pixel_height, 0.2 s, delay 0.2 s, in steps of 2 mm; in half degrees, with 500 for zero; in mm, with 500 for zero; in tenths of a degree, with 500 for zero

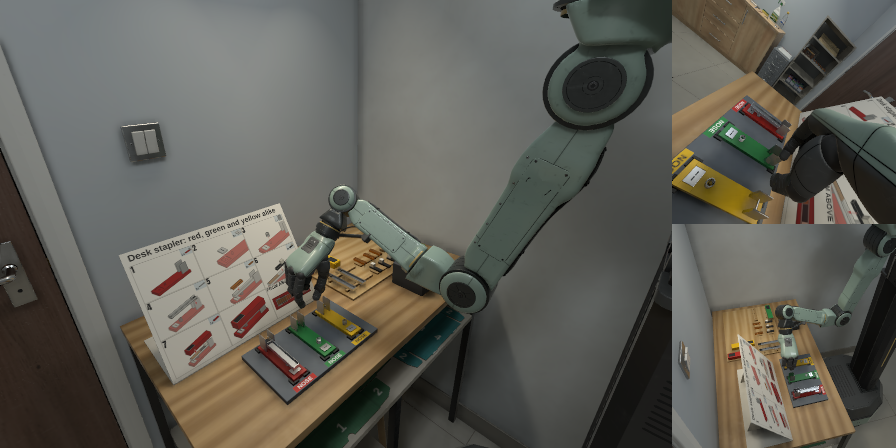R -80 513 696, -7 100 2, -75 -4 -66, 13, tips 20 34 148, 20 79 150, 8 53 89, -13 49 79. Base. Camera 1383, -1 41 91, 100 2 0

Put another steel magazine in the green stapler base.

R329277433506500504499t500500500i500500500m500499500r500500500 B500500500
